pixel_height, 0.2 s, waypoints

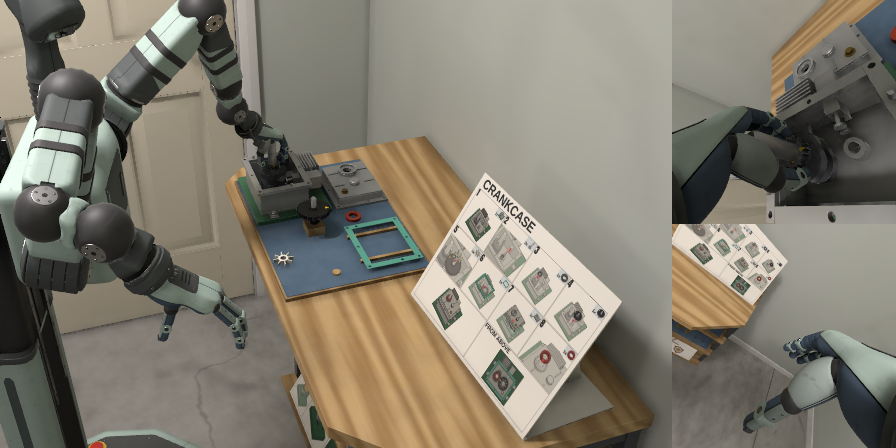R -177 785 846, 0 100 0, 100 0 6, 81, tips 13 -10 103, 18 89 104, 3 90 105, -11 90 102. L -153 1095 1768, 0 100 2, -70 1 -71, 42, tips 13 -12 104, 20 -66 105, 5 -67 106, -9 -34 54. Base. Camera 1190, 0 58 81, 100 0 0

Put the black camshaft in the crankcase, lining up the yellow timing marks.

R201332405500500500500 L271159101500500500502t500501500i500498500m500498500r500500501 B500500500
